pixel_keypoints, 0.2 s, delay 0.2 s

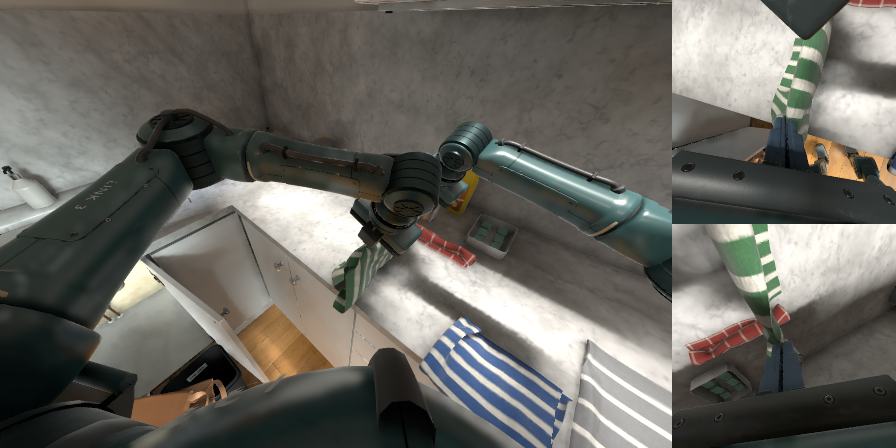R 213 -64 565, 1 30 96, -67 -71 23, 1. L 71 33 461, -10 38 92, 68 70 -22, 2. Base. Head 12 42. Camera 1431, 0 -74 -67

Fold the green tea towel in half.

R616454506596489505587477506 L568523509549556508539541508 B500500500 E501500
